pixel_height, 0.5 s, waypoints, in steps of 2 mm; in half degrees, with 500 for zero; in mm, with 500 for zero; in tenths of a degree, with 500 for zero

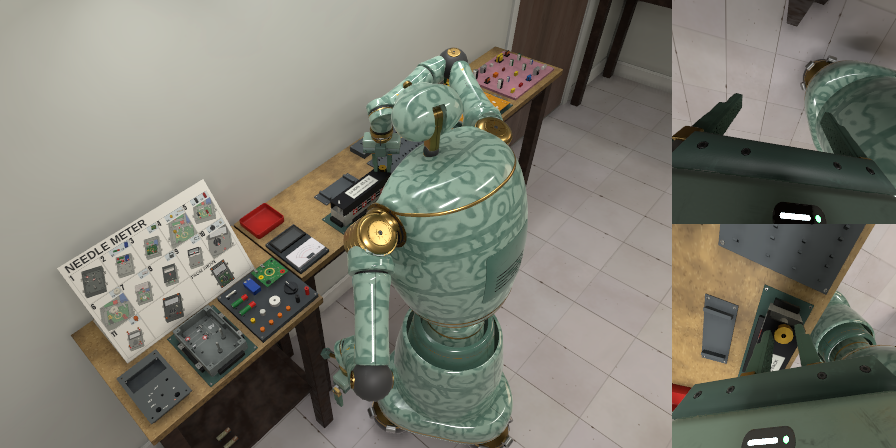R 72 1087 1302, 1 100 1, 99 -1 -17, 31. L -51 1486 757, 0 100 0, 70 0 72, 110. Base. Camera 1983, -5 71 70, 100 7 0

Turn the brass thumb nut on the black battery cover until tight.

R382166448498364499500
